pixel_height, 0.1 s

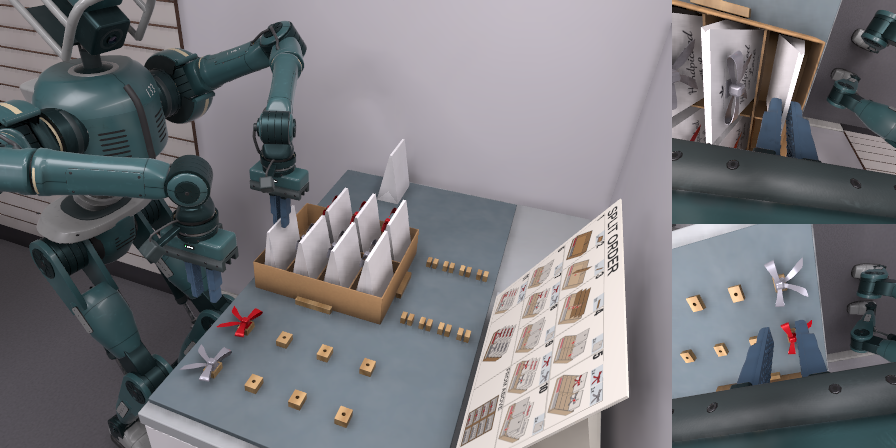R -208 591 683, -1 100 0, -92 -1 39, 24. L -107 619 944, 0 100 1, -92 -1 39, 7. Base. Camera 778, 1 55 83, 100 -1 0

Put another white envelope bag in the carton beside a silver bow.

R205290188500500500500 L280222152500500500519
